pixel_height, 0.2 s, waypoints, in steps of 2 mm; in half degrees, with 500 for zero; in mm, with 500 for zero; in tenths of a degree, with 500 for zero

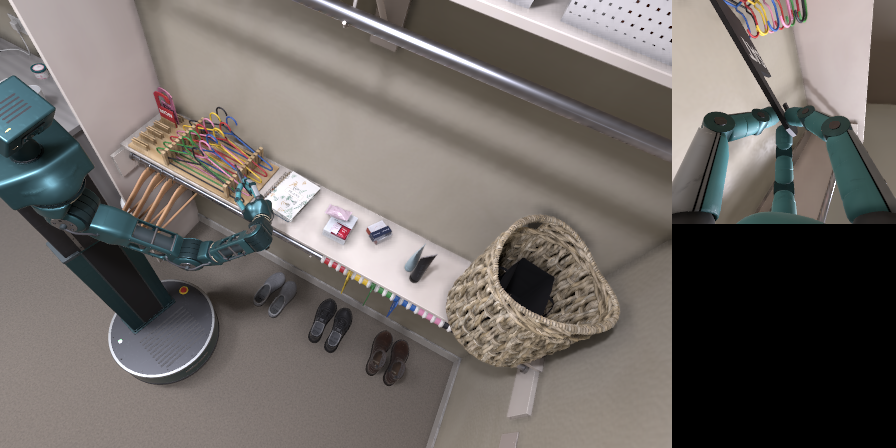R -170 1020 789, -50 -1 87, -61 -71 -36, 9, tips 0 -14 150, 8 5 153, -13 8 152. Base. Camera 2320, 11 83 54, 99 -14 0

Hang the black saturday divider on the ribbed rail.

R244185650500500500491t500505498i487493492m505497497 B544500505
